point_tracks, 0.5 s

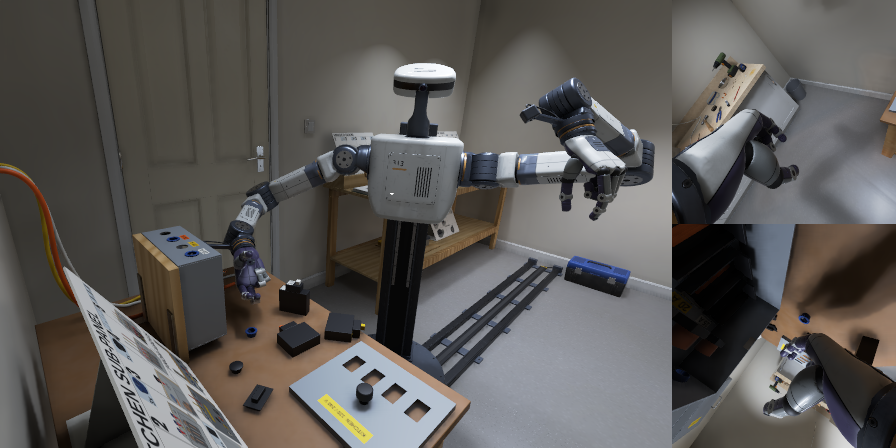R -192 117 760, 43 -12 -90, 12 99 -7, 78, tips 15 0 125, 24 90 126, 7 94 125, -10 40 66, -22 39 59. L 471 -29 648, -4 95 32, -27 -32 91, 26, tips 15 -19 125, 15 -75 125, 6 -43 74, -10 -40 66, -22 -39 59. Base. Camera 497, 4 -95 -32
0: (240.5, 273.8, 0.867)
1: (247.9, 253.1, 0.763)
2: (252.1, 296.5, 0.756)
3: (0.015, 0.000, 0.125)
4: (0.024, 0.090, 0.126)
5: (0.007, 0.094, 0.125)
6: (-0.010, 0.040, 0.066)
7: (-0.022, 0.039, 0.059)
10: (597.8, 144.1, 0.610)
11: (569.1, 204.7, 0.669)
12: (591.1, 211.2, 0.628)
13: (0.015, -0.019, 0.125)
14: (0.015, -0.075, 0.125)
15: (0.006, -0.043, 0.074)
16: (-0.010, -0.040, 0.066)
17: (-0.022, -0.039, 0.059)
base: (0.000, 0.000, 0.000)

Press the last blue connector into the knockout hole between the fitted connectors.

0: (242.7, 252.9, 0.863)
1: (262.2, 262.4, 0.762)
2: (258.2, 288.5, 0.783)
3: (0.015, 0.015, 0.125)
4: (0.024, 0.076, 0.126)
5: (0.007, 0.078, 0.126)
6: (-0.010, 0.040, 0.065)
7: (-0.021, 0.039, 0.059)
10: (597.9, 144.1, 0.610)
11: (569.1, 204.7, 0.669)
12: (591.3, 211.2, 0.628)
13: (0.015, -0.018, 0.125)
15: (0.006, -0.044, 0.074)
